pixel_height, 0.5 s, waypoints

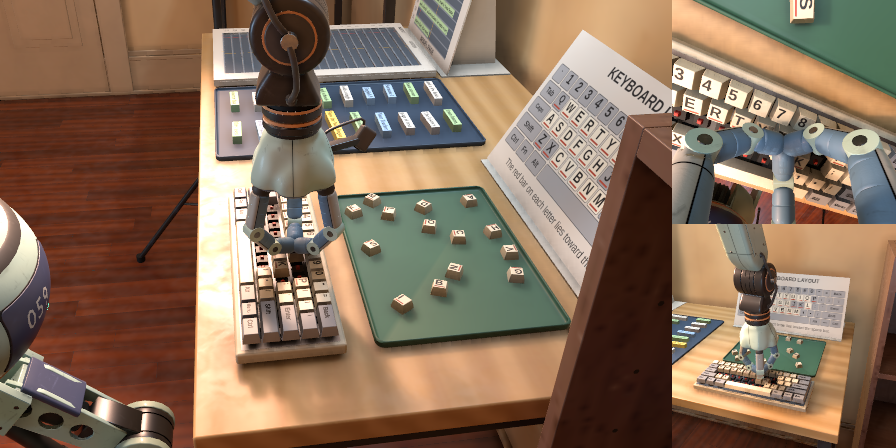R -39 443 622, 0 100 0, 5 0 -100, 0, tips 0 -8 134, 5 4 134, -7 3 133. Base. Camera 480, 1 55 84, 100 -1 0

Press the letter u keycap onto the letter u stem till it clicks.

R295258021500500500500t500507495i491494492m509495493 B500500500
